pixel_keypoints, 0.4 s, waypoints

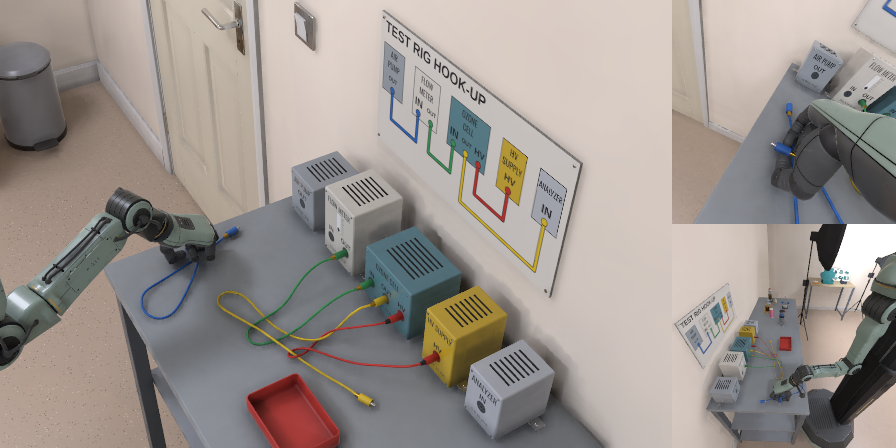R -314 70 1966, -9 63 77, 89 -30 35, 7, tips 22 38 129, 24 76 131, 8 52 90, -14 48 80. Base. Camera 1366, 1 -74 -67

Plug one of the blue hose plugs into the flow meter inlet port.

R353497501351551502360546500t500503500i500495500m500500500r500500501
